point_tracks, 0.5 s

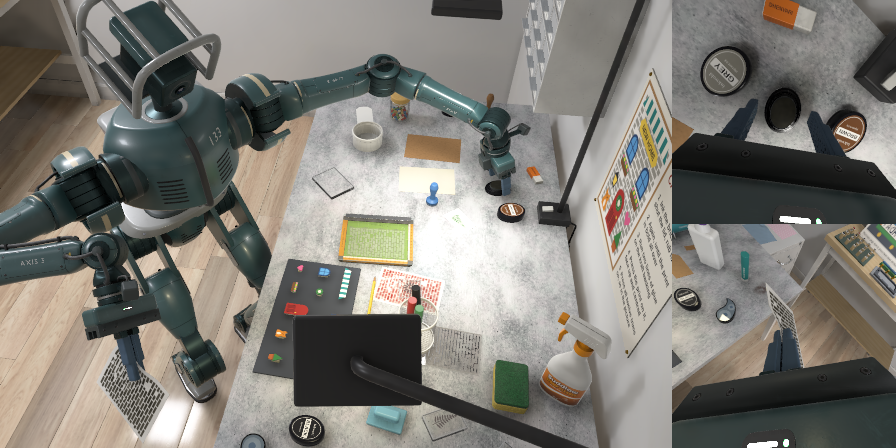R -332 247 955, 26 96 -4, -64 14 -76, 0. L 438 -115 1537, 27 61 75, 25 71 -66, 70. Base. Camera 1086, -2 -68 -73
0: (117.6, 301.4, 0.960)
1: (140.9, 369.4, 0.963)
2: (130.0, 373.5, 0.947)
10: (495.8, 148.4, 1.447)
11: (506.0, 191.3, 1.507)
12: (491.4, 169.1, 1.567)
base: (0.000, 0.000, 0.000)

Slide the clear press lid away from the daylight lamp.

0: (117.4, 301.4, 0.960)
1: (140.8, 369.3, 0.963)
2: (129.7, 373.5, 0.947)
10: (475.9, 148.5, 1.380)
11: (487.9, 194.2, 1.438)
12: (472.4, 169.5, 1.501)
